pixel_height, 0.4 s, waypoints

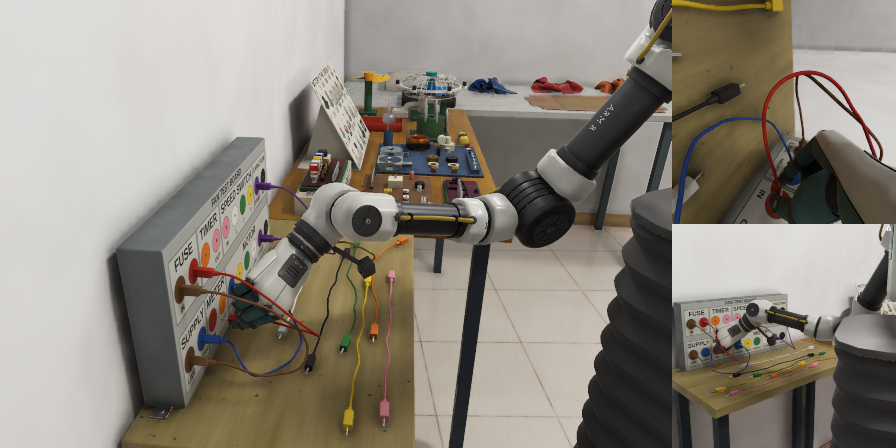R -143 469 682, -75 63 20, -12 17 -98, 1, tips 15 34 125, 16 56 126, 6 45 63, -10 43 56, -22 42 51. Base. Camera 532, 0 42 91, 100 0 0

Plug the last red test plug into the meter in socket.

R235318060501497507499t501513496i502487495m500500501r500500500l500500500
